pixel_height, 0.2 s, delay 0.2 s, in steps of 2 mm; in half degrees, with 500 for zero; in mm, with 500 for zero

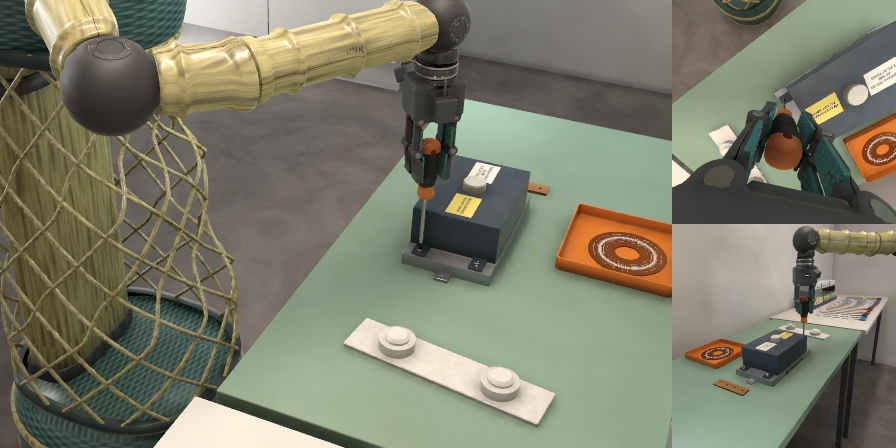R 161 692 1249, 1 100 0, 95 -1 30, 31. Camera 1701, 2 54 84, 100 -3 0

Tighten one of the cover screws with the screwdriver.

R427164503500526500490
